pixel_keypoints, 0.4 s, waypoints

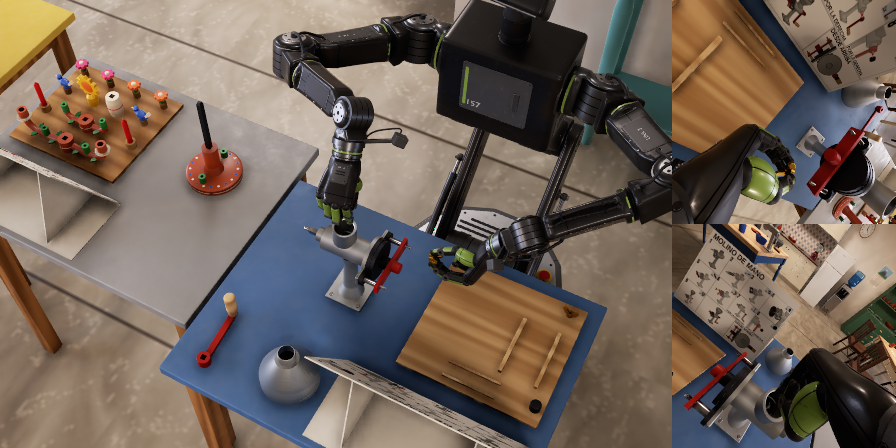R 26 -10 1774, 8 63 77, -36 74 -56, 0, tips 21 44 80, 17 48 125, 6 44 74, -10 40 67, -22 38 60. L 211 73 1834, -84 -23 49, -6 -86 -51, 6, tips 14 -34 123, 23 -57 124, 6 -54 125, -10 -43 56, -22 -42 51. Base. Camera 2475, -3 -60 -80

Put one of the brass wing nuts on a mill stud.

R507433500513484501509498499t500501501i500500500m500500500r500500500l500500500 L638572509585537499586544501t500490497i499504499m500506497r500500500l501500500 B500500500
